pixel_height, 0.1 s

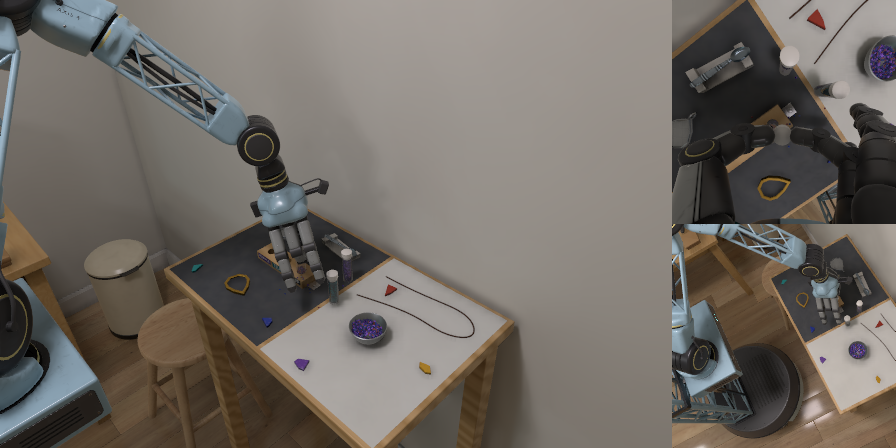R -107 681 913, 24 97 -3, 8 -5 -100, 17, tips 0 -23 157, 30 95 177, 0 17 159, -30 98 176. Base. Camera 766, -3 55 83, 100 5 0

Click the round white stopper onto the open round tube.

R301249090500500500485t500513493i500500500m500479488r500500500 B500500500
